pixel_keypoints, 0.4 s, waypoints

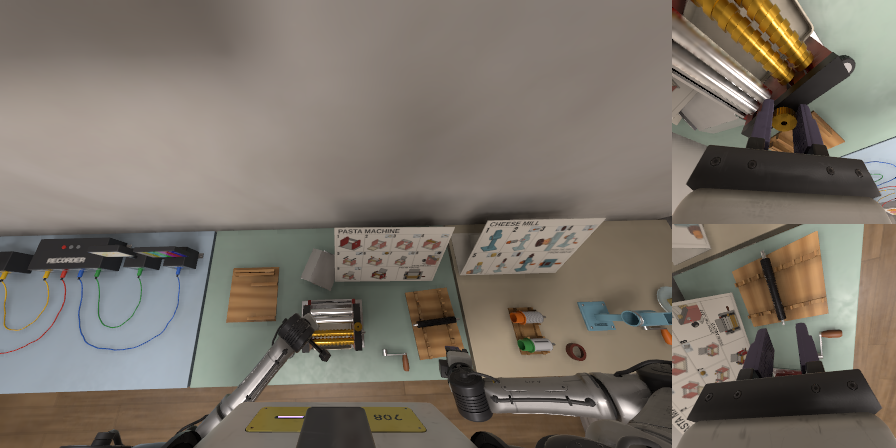R 351 399 673, 28 8 96, 2 100 -9, 30. L -105 354 762, 0 37 93, -80 56 -22, 27. Base. Head 0 69. Camera 1876, 0 -36 -93

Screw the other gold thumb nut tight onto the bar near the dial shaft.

R626731500 L463658499464656504474651496 B500500500 E501500
